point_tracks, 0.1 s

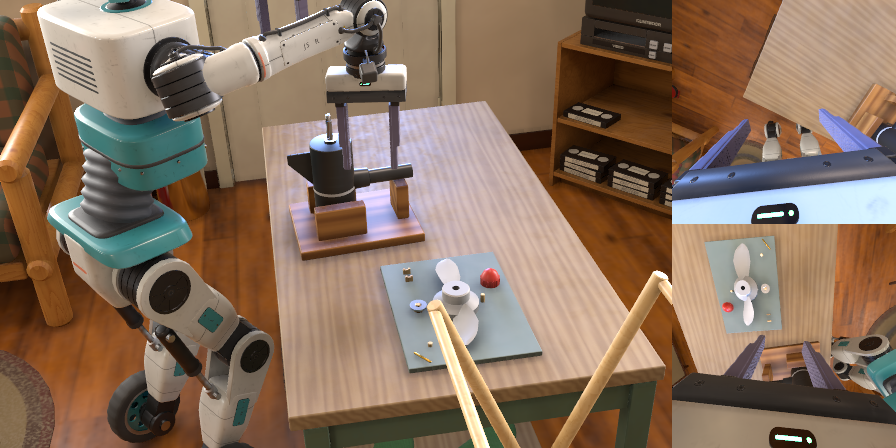R 60 -110 1456, 7 85 53, -99 0 13, 70. L -118 -426 1946, 8 85 52, 67 34 -66, 128. Base. Camera 924, -8 -85 -52
0: (366.3, 95.0, 1.393)
1: (395.9, 159.1, 1.450)
2: (344.1, 159.7, 1.462)
10: (277.8, -13.5, 1.883)
11: (304.5, 44.8, 1.897)
12: (263.9, 32.2, 1.995)
base: (0.000, 0.000, 0.000)

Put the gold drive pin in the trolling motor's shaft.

0: (373.5, 122.4, 1.374)
1: (400.6, 184.6, 1.436)
2: (354.0, 188.8, 1.437)
